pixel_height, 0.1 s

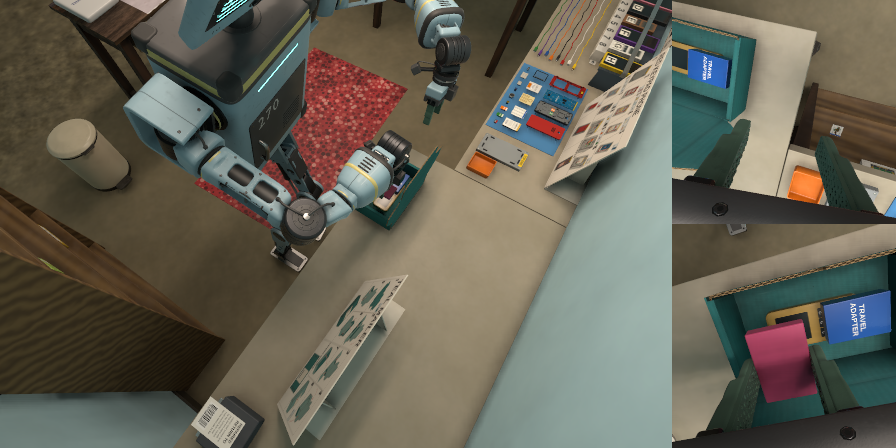R 125 1003 558, -1 100 0, 59 1 81, 44. L 274 927 772, -8 98 -20, 57 21 80, 59. Base. Camera 1120, -2 92 40, 100 3 0

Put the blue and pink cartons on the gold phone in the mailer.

R384191092500500500490 L431114192500500500500 B500500500
